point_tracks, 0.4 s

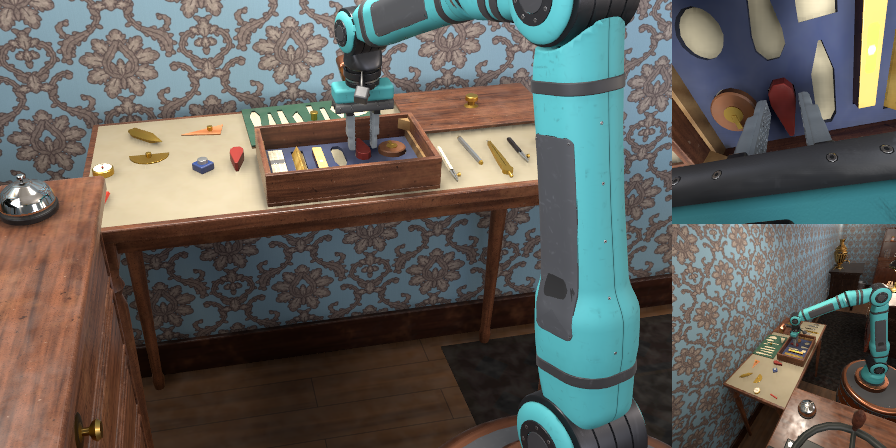R 52 -160 1468, 2 84 53, -98 11 -14, 32. Camera 688, -2 -85 -53
0: (361.4, 82.7, 1.404)
1: (374.5, 139.5, 1.472)
2: (348.4, 142.1, 1.464)

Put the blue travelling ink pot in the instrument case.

0: (329.5, 62.3, 1.377)
1: (344.4, 122.1, 1.441)
2: (317.1, 122.6, 1.441)
